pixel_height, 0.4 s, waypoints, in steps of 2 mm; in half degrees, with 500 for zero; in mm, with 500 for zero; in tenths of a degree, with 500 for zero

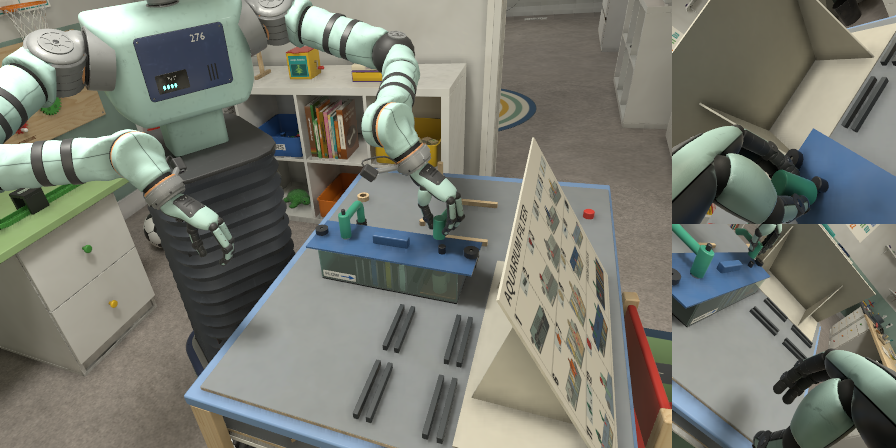R -260 443 661, -1 100 0, 88 1 -47, 37, tips 12 14 104, 20 64 105, 5 64 105. L 134 471 723, 3 100 5, -82 0 57, 14, tips 13 -24 104, 20 -52 106, 6 -50 105. Base. Camera 1364, -6 52 85, 99 11 0

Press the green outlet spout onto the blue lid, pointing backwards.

R213253461500500500499t500500500i500500500m500501500 L440230445501479498486t502478492i498512496m499512495 B500500500
